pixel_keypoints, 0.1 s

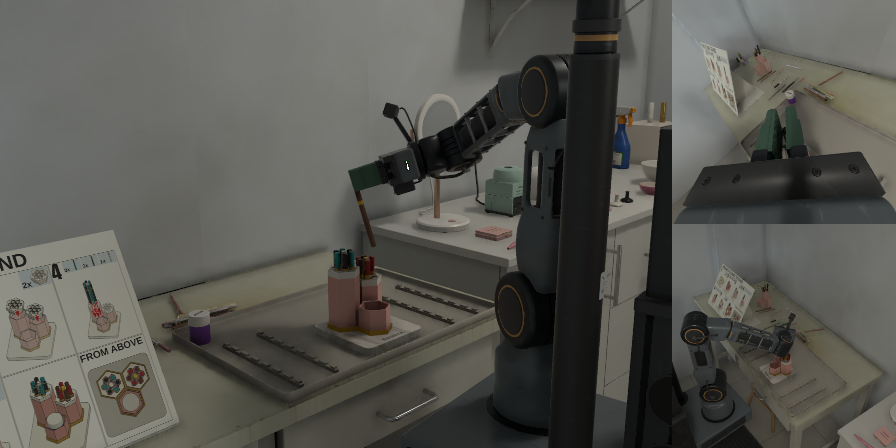R 39 -80 1306, -95 30 1, -3 -12 99, 9. Base. Camera 537, -2 -97 -25

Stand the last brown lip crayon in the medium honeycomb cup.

R594413514531433508529430503 B500500500
